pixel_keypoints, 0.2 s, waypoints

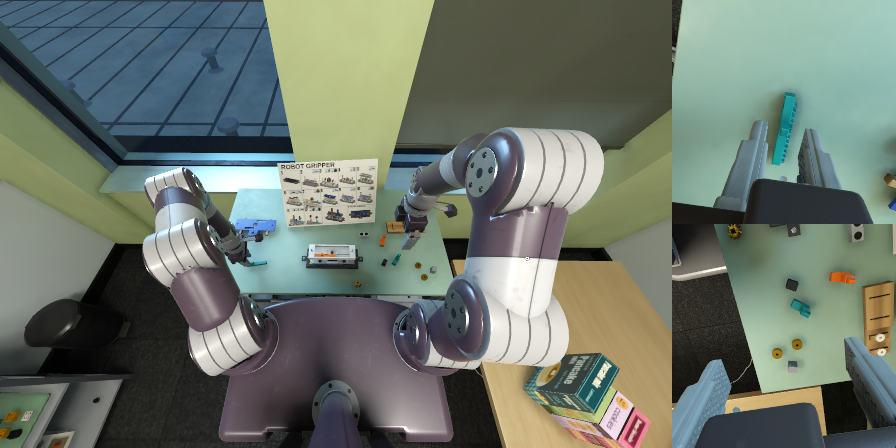R 211 23 695, 0 53 85, 0 -85 53, 94. L -362 145 910, 0 53 85, -16 -84 53, 28. Base. Head 0 58. Camera 915, 0 -53 -85

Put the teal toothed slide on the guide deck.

R578475501570536497564485504 L403534522415546519414561520 B500500500
